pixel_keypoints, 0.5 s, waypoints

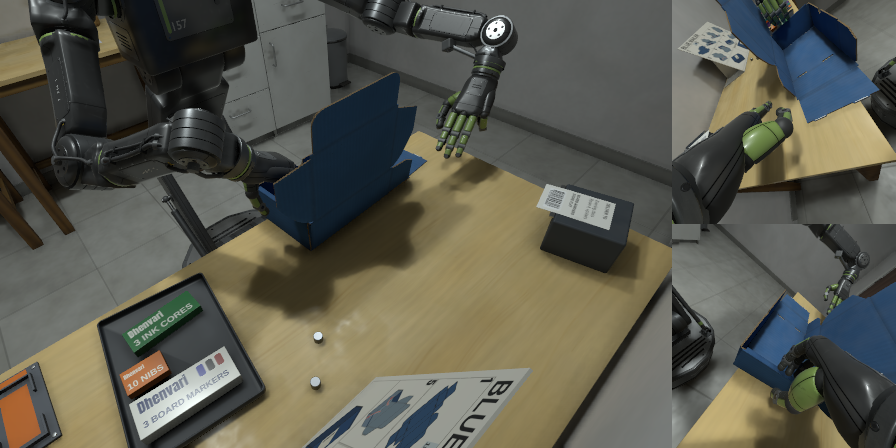R -113 -39 707, 4 70 72, 70 -53 48, 27, tips 15 25 124, 21 68 125, 4 66 123, -12 69 122, -28 72 109. L 287 -201 902, 5 72 69, 55 -60 58, 47, tips 51 -87 76, 27 -145 95, 4 -153 102, -17 -145 97, -18 -39 55. Base. Camera 1327, -5 -72 -70

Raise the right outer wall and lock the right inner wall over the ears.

R428400519428490515450468519t500500500i500503500m499505504r499501500l500500500 L630297500626361500616381500t500500500i500500500m500500500r500500500l501501500 B500500500
